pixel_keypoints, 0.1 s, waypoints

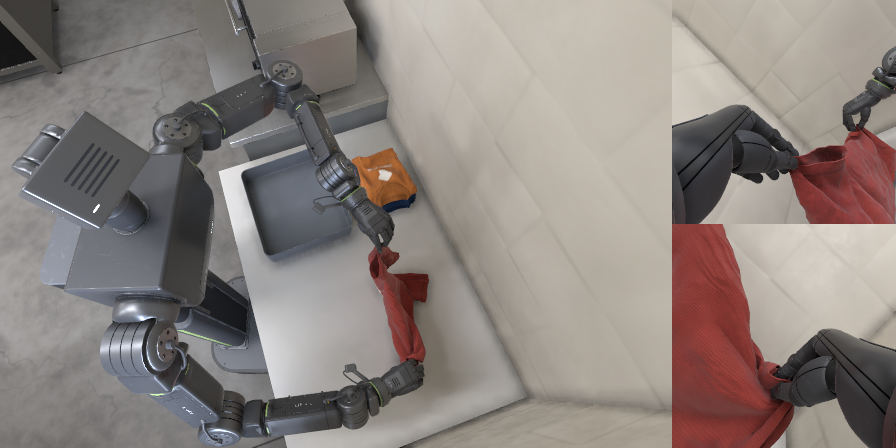R 199 358 946, 57 6 82, 69 -58 -43, 0, tips 11 34 105, 18 42 105, 1 41 106, -10 38 102, -23 40 92. L 103 52 879, 37 69 63, -53 -40 75, 0, tips 14 -38 105, 19 -45 106, 2 -39 106, -10 -38 102, -23 -40 91. Base. Camera 1208, -5 -40 -92

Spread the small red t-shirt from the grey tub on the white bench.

R541736504560718503566713503t504526488i498485493m502491495r500501500l500500500 L511488516526537515530543515t502475488i497517492m502507496r500500500l500499500 B500500500
